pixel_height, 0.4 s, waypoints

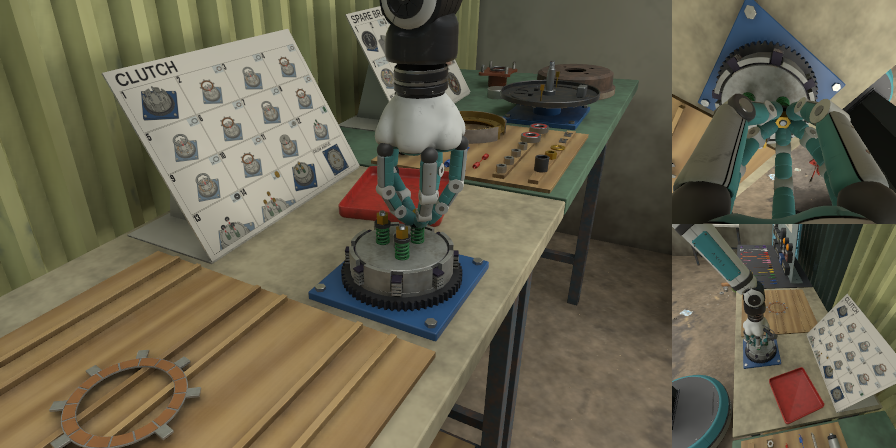R 87 298 607, 0 100 0, 65 0 -76, 11, tips 0 -17 146, 15 -3 147, 6 11 148, -8 9 147, -13 -4 146. Camera 398, -3 45 89, 100 6 0

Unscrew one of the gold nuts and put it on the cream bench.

R419210100500559500504t500498499i502499500m502501499r499502499l498499499
